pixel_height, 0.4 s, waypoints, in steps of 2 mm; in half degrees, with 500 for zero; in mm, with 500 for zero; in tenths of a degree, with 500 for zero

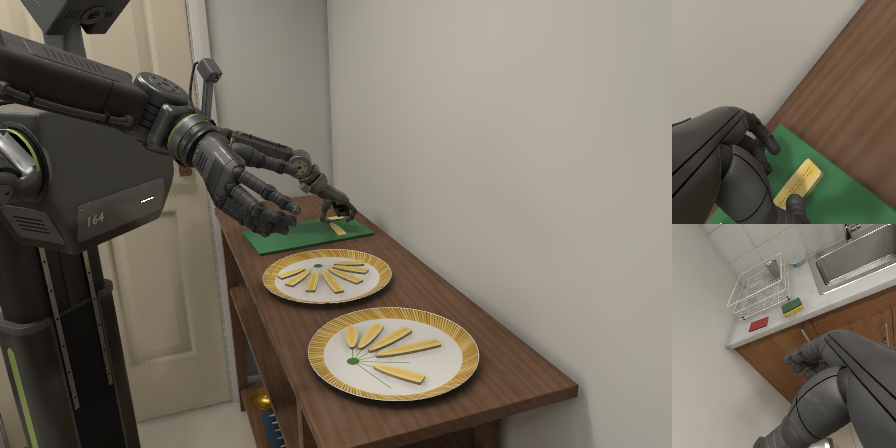R -59 173 620, 89 43 17, 6 25 -97, 81, tips 13 -10 103, 18 89 104, 3 90 105, -11 90 102, -24 88 86. L -10 515 1471, 1 100 2, -99 2 -10, 27, tips 13 -12 91, 13 -66 92, 5 -37 63, -9 -34 55, -18 -32 50. Base. Camera 1379, -1 33 94, 100 3 0

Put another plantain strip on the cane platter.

R289189603500500500500 L337225422498475502501t500500500i499500500m500500500r500500499l500500500 B500500500
